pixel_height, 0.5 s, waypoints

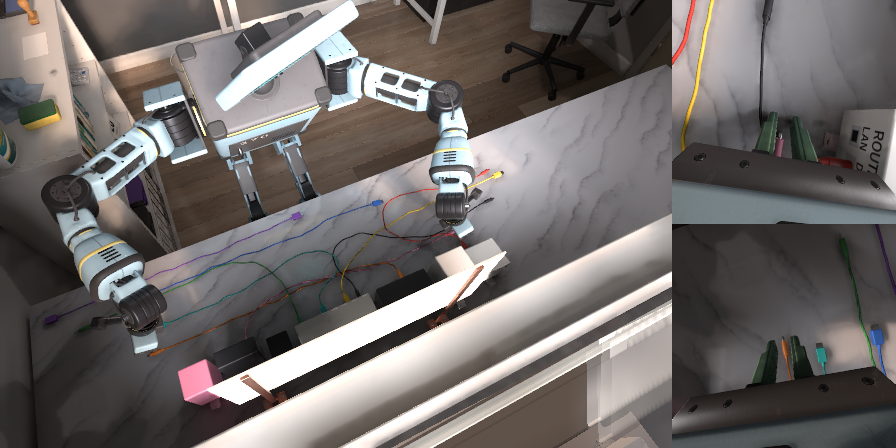R -490 985 223, -39 90 -18, -43 -1 90, 19. L 381 1054 591, 39 90 18, 41 0 -91, 19. Base. Camera 1069, 0 87 50, 100 0 0

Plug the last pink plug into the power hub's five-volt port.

R139343085500498499500 L451230014500500500500 B500500500
